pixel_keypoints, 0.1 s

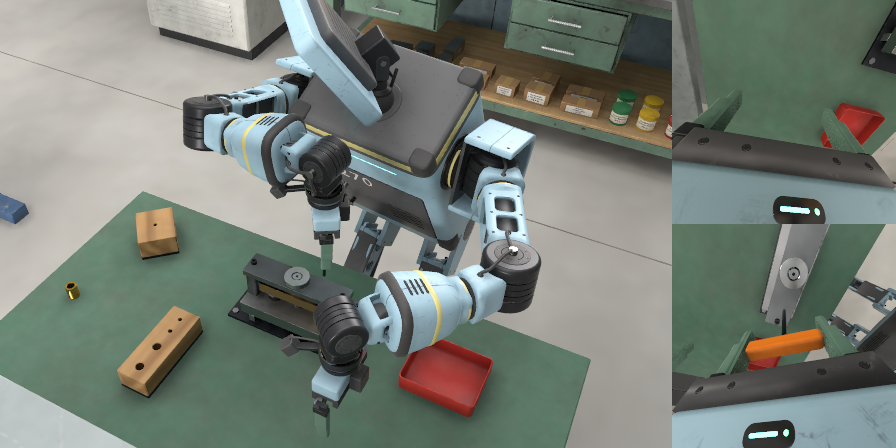R -22 42 1326, -2 72 70, -9 -70 71, 83. L 7 304 1179, 0 72 69, 45 -61 65, 110. Base. Camera 1212, 0 -73 -69

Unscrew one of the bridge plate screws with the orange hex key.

R503470488504568489500513487 L503701500
